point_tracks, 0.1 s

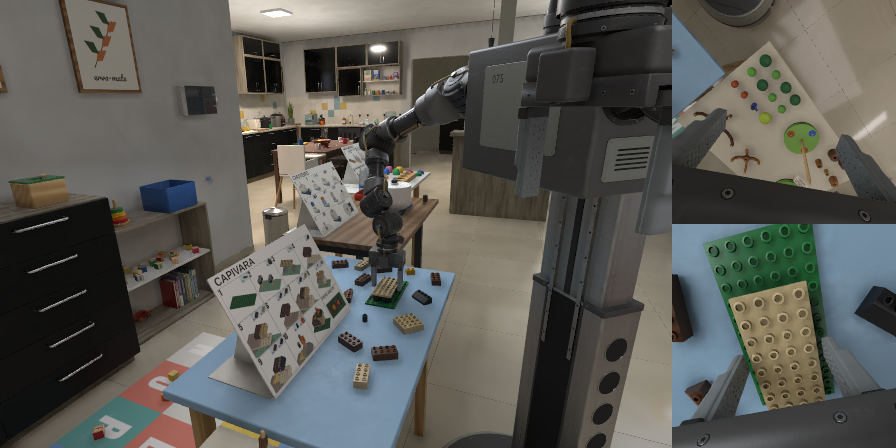R 167 199 1278, 3 95 30, 92 9 -38, 74. L 204 -22 324, 3 95 30, 27 28 -92, 110. Base. Camera 619, -3 -95 -30
0: (386.2, 249.4, 1.242)
1: (372.1, 281.3, 1.296)
2: (399.8, 285.6, 1.260)
10: (605.1, 38.6, 0.288)
11: (661.2, 217.3, 0.264)
12: (523.4, 182.1, 0.383)
base: (0.000, 0.000, 0.000)

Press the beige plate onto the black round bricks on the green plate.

0: (386.1, 249.5, 1.242)
1: (372.1, 281.3, 1.296)
2: (399.7, 285.7, 1.260)
10: (604.9, 38.5, 0.288)
11: (661.0, 217.1, 0.264)
12: (523.3, 182.0, 0.384)
